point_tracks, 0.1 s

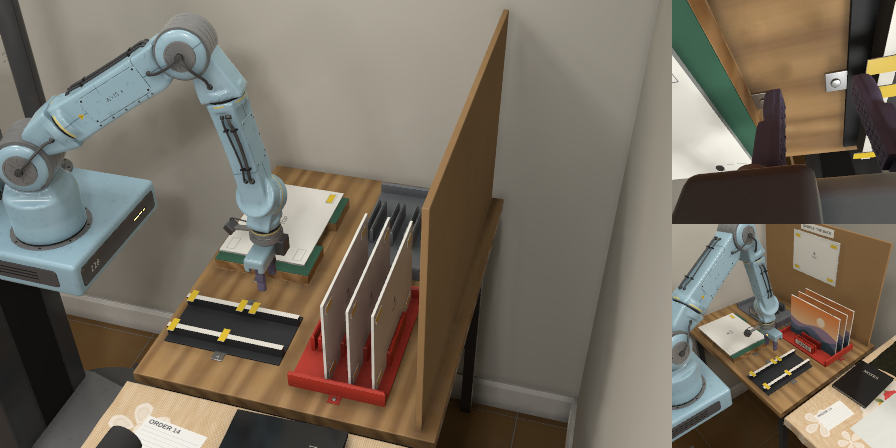R -137 98 1741, 5 80 60, -31 58 -75, 44. Base. Camera 1181, -4 -80 -60
0: (264.3, 223.9, 1.669)
1: (275.4, 259.9, 1.765)
2: (264.1, 279.0, 1.717)
base: (0.000, 0.000, 0.000)

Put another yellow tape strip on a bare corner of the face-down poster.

0: (254.6, 236.5, 1.637)
1: (266.4, 272.4, 1.733)
2: (254.8, 292.2, 1.685)
